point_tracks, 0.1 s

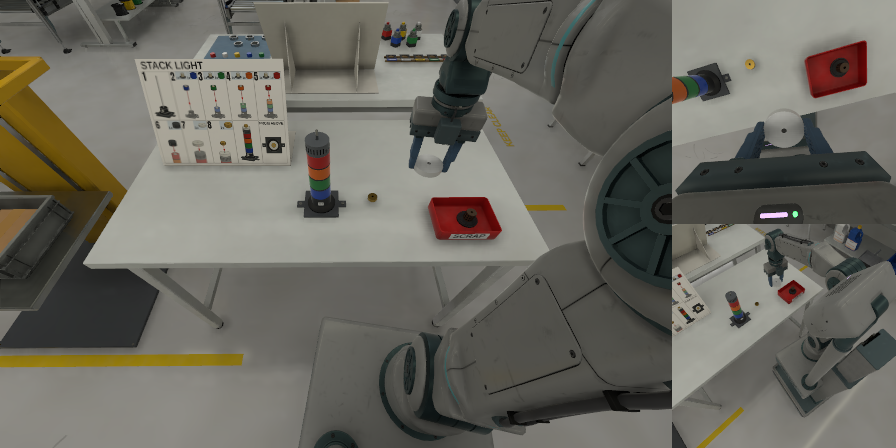R 185 -122 519, -1 58 81, 99 14 -9, 53. Base. Head 9 54. Camera 1373, 0 -58 -81
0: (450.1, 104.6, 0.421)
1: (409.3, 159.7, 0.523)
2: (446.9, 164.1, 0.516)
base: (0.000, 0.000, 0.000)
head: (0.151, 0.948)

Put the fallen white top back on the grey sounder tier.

0: (440.5, 98.6, 0.421)
1: (403.3, 153.5, 0.525)
2: (437.6, 160.7, 0.513)
